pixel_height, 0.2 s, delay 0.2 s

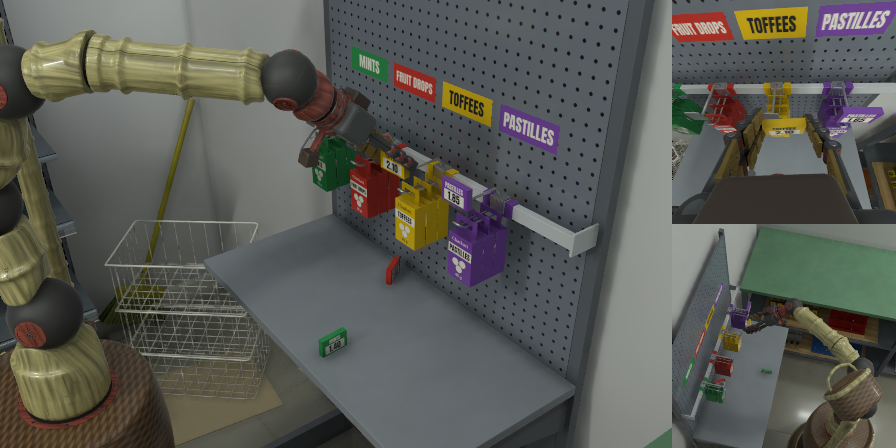R 80 518 1109, 57 67 48, 62 3 -79, 59. Base. Camera 924, -2 51 86, 100 4 0

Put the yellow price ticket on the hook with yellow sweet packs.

R397137419497509498494 B500500500
